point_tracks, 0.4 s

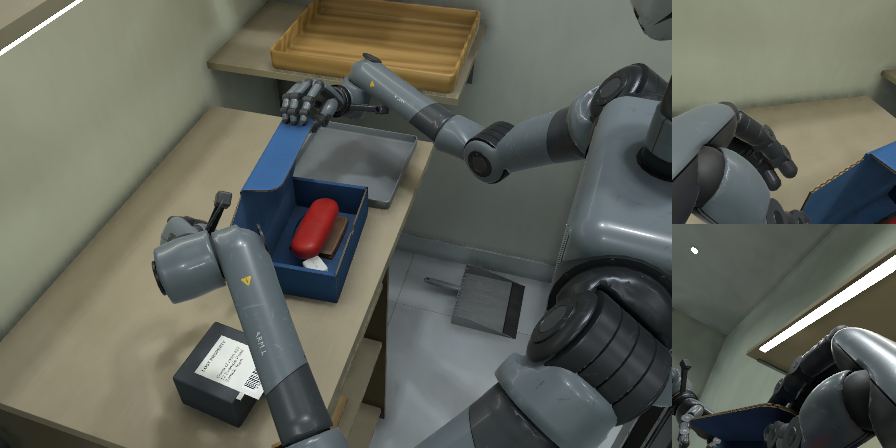R -60 -186 1142, -38 76 -52, -35 -64 -68, 7, tips 16 35 123, 24 57 124, 6 59 125, -14 60 122. L -183 21 953, 42 6 91, 87 26 -42, 28, tips 17 -24 124, 26 -69 125, 6 -69 124, -15 -70 121. Base. Camera 880, -4 -73 -68
0: (327.8, 80.9, 1.205)
1: (305.6, 128.1, 1.151)
2: (299.9, 117.1, 1.133)
3: (0.016, 0.035, 0.123)
4: (0.024, 0.057, 0.124)
5: (0.006, 0.059, 0.125)
6: (-0.014, 0.060, 0.122)
10: (164.8, 232.9, 0.844)
11: (229.2, 240.6, 0.943)
12: (204.4, 232.2, 0.963)
13: (0.017, -0.024, 0.124)
14: (0.026, -0.069, 0.125)
15: (0.006, -0.069, 0.124)
16: (-0.015, -0.070, 0.121)
base: (0.000, 0.000, 0.000)

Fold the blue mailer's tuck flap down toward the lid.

0: (324.7, 71.0, 1.211)
1: (309.8, 121.3, 1.158)
2: (292.7, 101.9, 1.134)
3: (0.017, 0.024, 0.124)
4: (0.026, 0.071, 0.124)
5: (0.006, 0.070, 0.124)
6: (-0.015, 0.071, 0.121)
10: (164.6, 232.8, 0.845)
11: (228.8, 240.4, 0.944)
12: (204.3, 232.1, 0.964)
14: (0.025, -0.070, 0.125)
15: (0.006, -0.068, 0.124)
base: (0.000, 0.000, 0.001)
